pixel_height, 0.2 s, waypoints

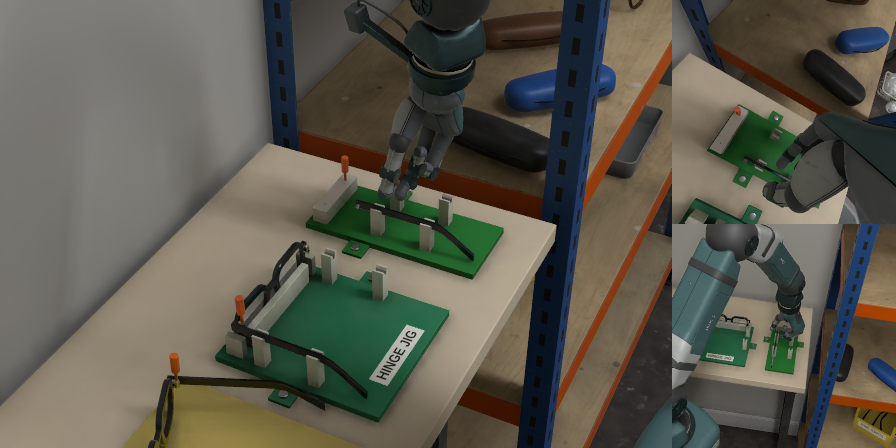R 43 701 954, -45 81 -37, 48 57 66, 10, tips 15 29 124, 16 64 125, 6 44 74. Camera 775, -2 62 79, 100 3 0

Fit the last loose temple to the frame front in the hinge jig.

R395186074500500500501t500500500i500500500m500500500
